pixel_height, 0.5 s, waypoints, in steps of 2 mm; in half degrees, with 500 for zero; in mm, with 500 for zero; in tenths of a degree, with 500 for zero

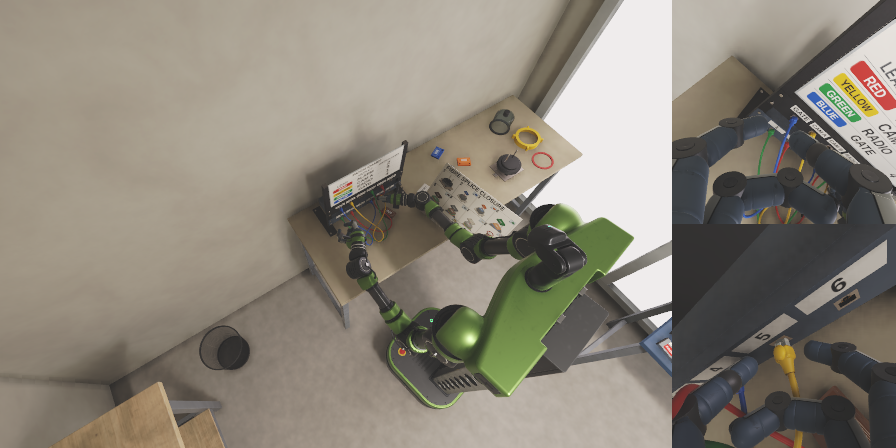R 164 1632 956, -54 70 47, 83 51 21, 15, tips 0 -30 146, 12 24 143, -12 -22 98. L -27 1400 677, -40 55 74, 51 -53 67, 0, tips 0 13 146, 12 -21 146, -12 22 97. Base. Camera 2552, -4 89 45, 100 5 0

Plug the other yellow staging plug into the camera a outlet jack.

R382199460500505500515t500483502i500500500m500500499 L343227575500500500500t500500500i500499500m500500500 B500500500
